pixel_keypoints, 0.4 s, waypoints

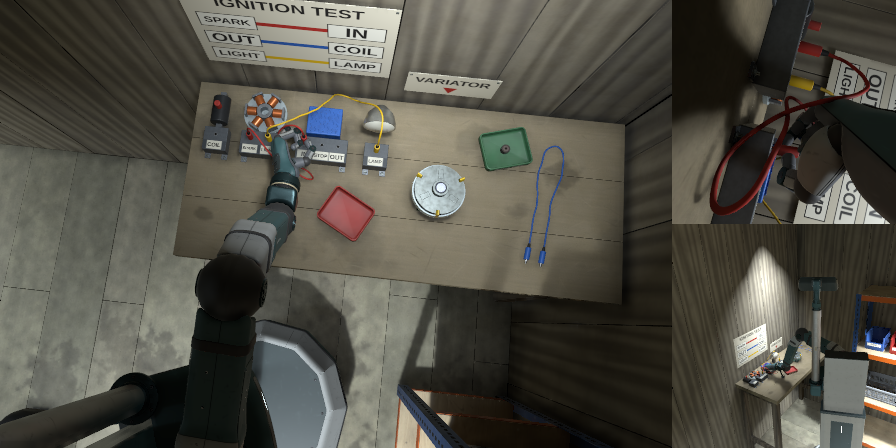R -64 -200 1230, 65 -52 55, -61 -79 -4, 0, tips 9 38 104, 19 56 108, 6 46 63. Base. Camera 1222, -1 -17 -98

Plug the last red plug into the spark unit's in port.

R436406499476377499469364499t501492501i499508499m500499503 B500500500
